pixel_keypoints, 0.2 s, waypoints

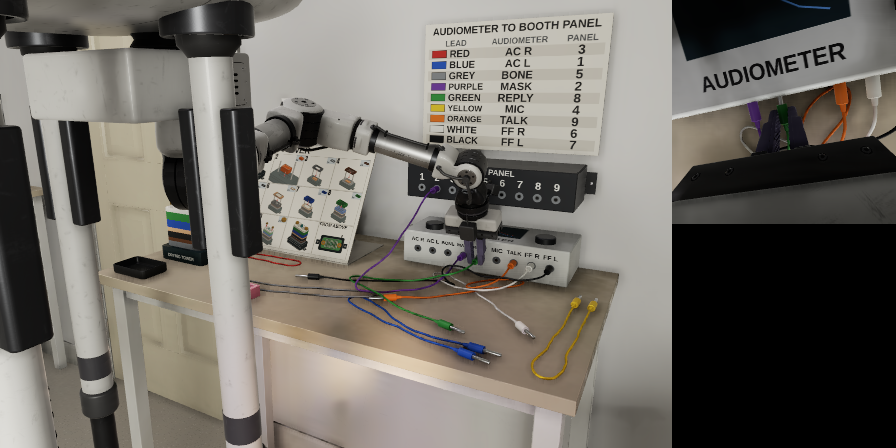R 312 76 1226, 19 83 52, 86 12 -50, 12. Base. Camera 438, -1 -97 -26

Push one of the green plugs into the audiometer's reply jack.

R636481506635546504644549509 B500500500
